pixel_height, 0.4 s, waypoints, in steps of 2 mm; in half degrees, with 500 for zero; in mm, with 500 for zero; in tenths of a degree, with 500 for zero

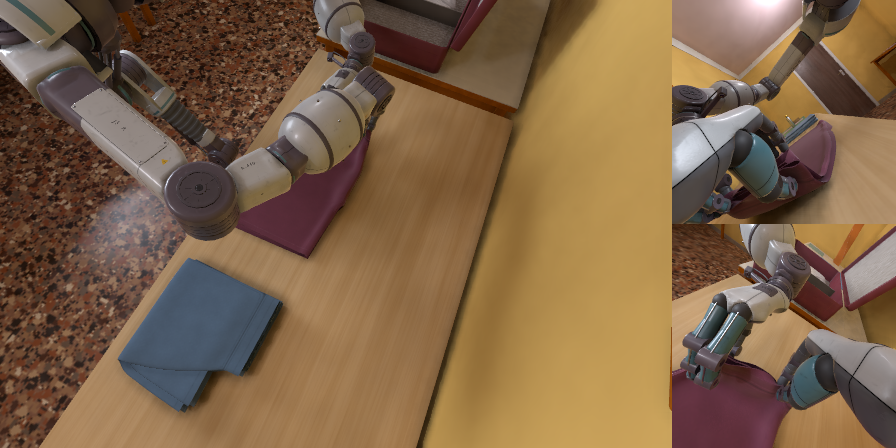R 126 812 673, -6 99 -12, 41 13 90, 0, tips 20 49 154, 26 69 155, 5 65 155. L 12 830 709, -20 74 -65, 37 67 65, 45, tips 21 -25 153, 30 -90 154, 6 -90 155. Base. Camera 1699, 5 91 40, 100 -5 0

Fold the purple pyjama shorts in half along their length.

R363128443499500500500t506539482i503476489m501487493 L326121432500500499487t500493500i500508500m500508500 B500500500
